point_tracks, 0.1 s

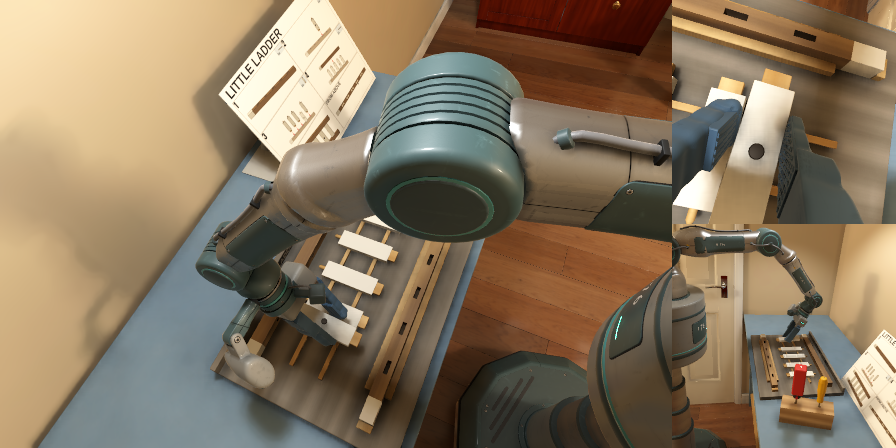R -15 196 733, 54 61 59, -45 79 -41, 35. Base. Camera 800, -11 -51 -85
0: (285.0, 300.3, 0.663)
1: (333.3, 320.4, 0.745)
2: (319.1, 348.6, 0.722)
base: (0.000, 0.000, 0.000)

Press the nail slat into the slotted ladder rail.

0: (311.3, 275.1, 0.656)
1: (348.5, 300.3, 0.745)
2: (338.2, 320.0, 0.728)
